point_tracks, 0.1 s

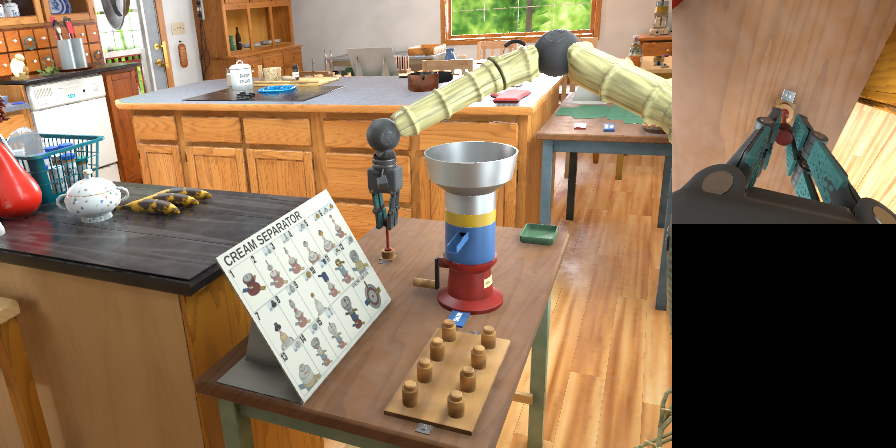R 136 -10 1653, 7 94 33, -90 -9 43, 18. Base. Camera 668, -7 -94 -34
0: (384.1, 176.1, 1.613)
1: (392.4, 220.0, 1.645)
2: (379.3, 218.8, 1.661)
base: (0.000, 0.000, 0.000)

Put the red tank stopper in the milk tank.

0: (383.9, 170.7, 1.609)
1: (390.7, 214.7, 1.642)
2: (380.4, 213.7, 1.655)
